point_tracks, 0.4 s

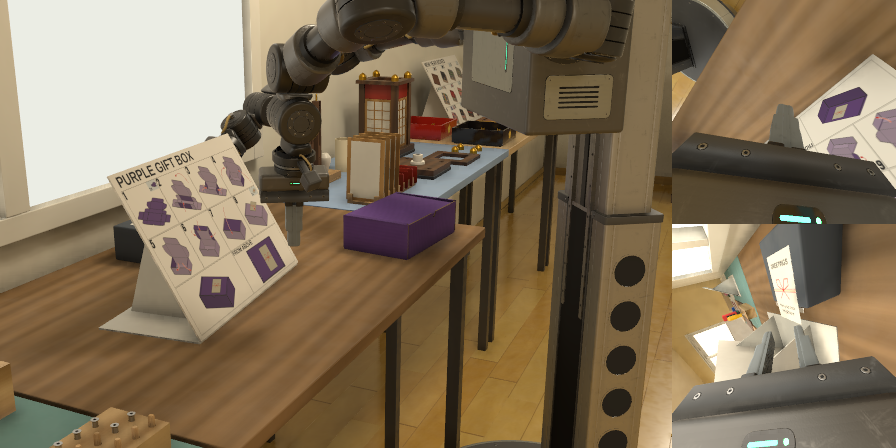R -292 -69 1766, -35 70 -62, 21 71 68, 29. L -71 23 1380, -2 91 40, -99 4 -13, 0. Base. Camera 546, 0 -96 -27
0: (223.2, 154.3, 1.840)
1: (195.0, 182.2, 1.749)
2: (202.3, 198.9, 1.782)
10: (292.8, 169.3, 1.332)
11: (286.8, 237.0, 1.379)
12: (298.7, 236.5, 1.381)
base: (0.000, 0.000, 0.000)

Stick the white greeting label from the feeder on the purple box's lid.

0: (222.8, 184.6, 1.851)
1: (192.7, 204.4, 1.749)
2: (198.1, 223.3, 1.776)
10: (292.6, 169.5, 1.331)
11: (286.6, 237.2, 1.379)
12: (298.7, 236.7, 1.381)
